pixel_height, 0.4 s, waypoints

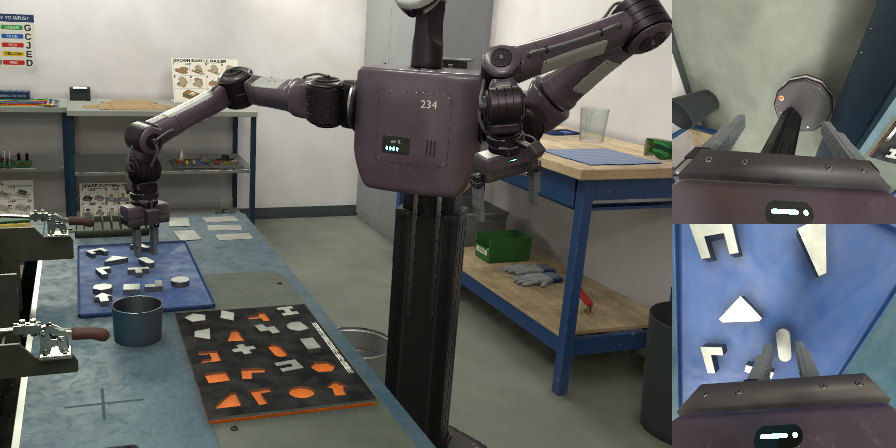R -447 581 1847, 0 100 0, 75 0 66, 32. L 349 340 1468, 17 96 21, -91 23 -34, 110. Base. Camera 621, 1 26 97, 100 -4 0

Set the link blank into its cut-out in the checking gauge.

R145250040 L506206281 B500500500
